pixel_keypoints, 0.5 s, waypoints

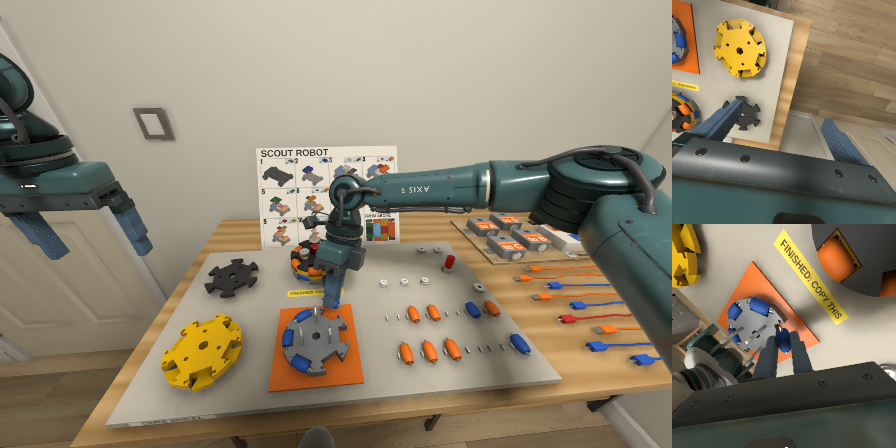R -8 146 441, -16 96 22, 41 -14 90, 19. L -347 35 329, 0 85 53, -100 4 -6, 110. Base. Head -4 32. Camera 426, 0 -85 -53

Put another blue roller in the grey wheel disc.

R504531500491621509498610493 B500500500 E501501
